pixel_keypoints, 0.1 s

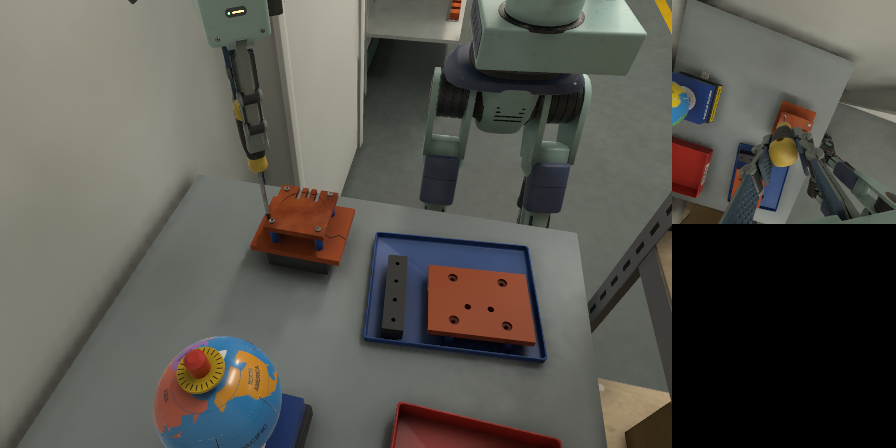R -102 -119 533, 2 66 75, -36 -69 63, 31. Base. Camera 589, -3 -66 -75

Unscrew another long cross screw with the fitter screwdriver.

R396204500410367503419337496 B500500500
